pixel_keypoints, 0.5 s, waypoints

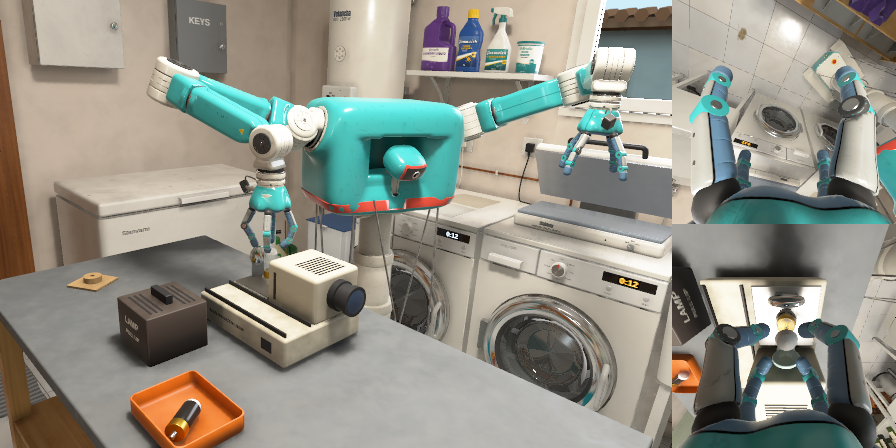R -142 40 1038, -6 96 29, 100 5 3, 45, tips 0 -29 123, 29 0 123, 0 29 123, -29 0 123. L 551 -118 1052, -5 96 29, -90 8 -43, 126, tips 0 73 123, 73 0 123, 0 -73 123, -73 0 123. Base. Camera 499, 5 -96 -29

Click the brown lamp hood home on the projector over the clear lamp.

R397434436380520438415523438t500500500i500500500m500500500r501500500 L764332500729419500775415500 B500500500
